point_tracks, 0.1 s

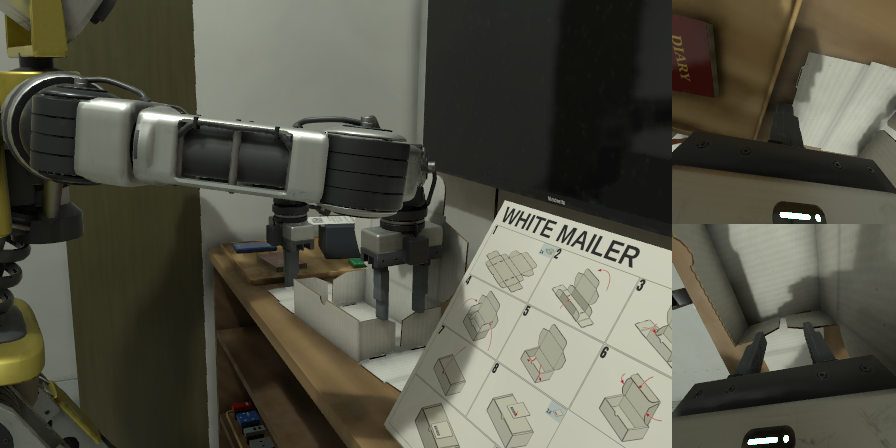R 94 122 987, 0 97 23, 88 -11 46, 52. L -87 110 1309, -1 97 22, 47 20 -86, 0. Base. Camera 414, 1 -97 -22
0: (401.3, 226.6, 0.959)
1: (378.4, 310.4, 0.970)
2: (419.8, 302.2, 1.003)
10: (289.7, 219.3, 1.282)
11: (292.5, 281.0, 1.301)
12: (288.2, 278.2, 1.318)
base: (0.000, 0.000, 0.000)

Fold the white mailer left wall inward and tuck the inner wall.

0: (400.5, 237.4, 0.962)
1: (376.4, 320.8, 0.972)
2: (418.3, 312.9, 1.005)
10: (288.3, 211.7, 1.289)
11: (294.3, 274.2, 1.292)
12: (290.1, 272.9, 1.310)
